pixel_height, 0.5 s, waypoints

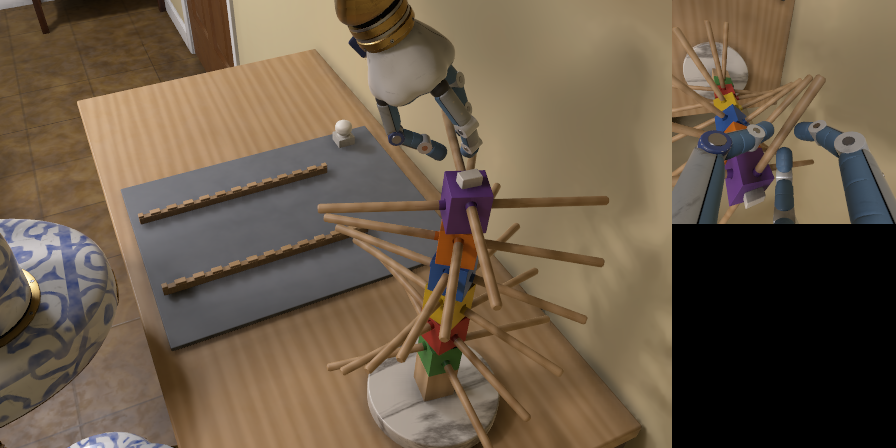R 128 425 586, 53 85 1, 85 -53 2, 24, tips 0 -20 147, 17 11 147, -17 10 147. Base. Camera 807, 0 68 73, 100 0 0

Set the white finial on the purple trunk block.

R419106400501500499525t500488500i511506500m489506500
